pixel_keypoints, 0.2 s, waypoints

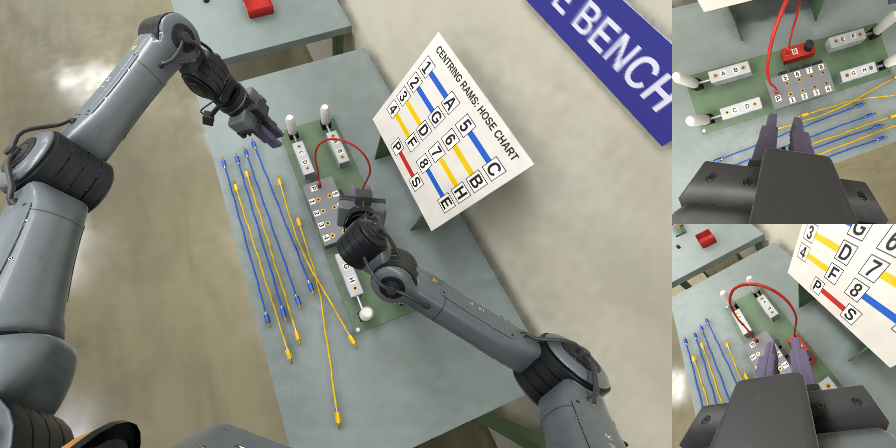R 58 -74 688, 6 -52 85, 100 9 -2, 20. L -151 -215 740, 48 36 80, -12 93 -34, 20. Base. Camera 934, 0 -36 -93

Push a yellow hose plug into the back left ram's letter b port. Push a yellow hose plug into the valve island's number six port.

R524510484512472493529473494 L405321505433383510438363510 B500500500
